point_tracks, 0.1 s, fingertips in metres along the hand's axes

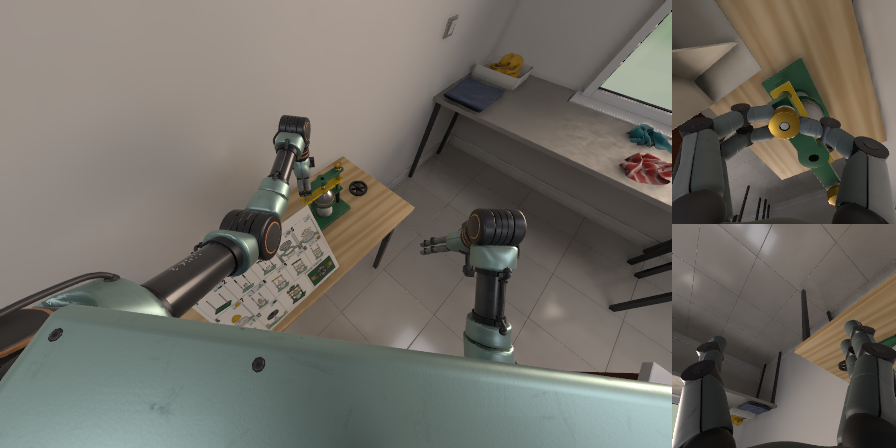R 328 74 637, 15 29 95, -98 -5 17, 126, tips 0 -75 146, 12 74 147, -12 74 147. L -109 -127 800, 0 54 84, -15 -83 53, 21, tips 0 22 129, 12 -17 131, -12 -16 130. Base. Camera 842, 0 -53 -85
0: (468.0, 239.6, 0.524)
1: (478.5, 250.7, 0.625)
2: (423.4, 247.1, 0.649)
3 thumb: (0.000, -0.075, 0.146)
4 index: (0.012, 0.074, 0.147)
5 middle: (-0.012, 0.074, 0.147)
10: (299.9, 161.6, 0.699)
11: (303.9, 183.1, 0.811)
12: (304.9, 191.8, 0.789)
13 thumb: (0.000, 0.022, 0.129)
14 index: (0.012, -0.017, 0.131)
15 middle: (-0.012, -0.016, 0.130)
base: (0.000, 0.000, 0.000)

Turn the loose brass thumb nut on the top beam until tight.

0: (467.8, 239.6, 0.524)
1: (478.4, 250.7, 0.625)
2: (423.4, 247.1, 0.649)
10: (299.9, 161.7, 0.698)
11: (304.4, 184.4, 0.807)
12: (304.3, 190.1, 0.793)
13 thumb: (0.000, 0.015, 0.126)
14 index: (0.012, -0.011, 0.128)
15 middle: (-0.012, -0.010, 0.128)
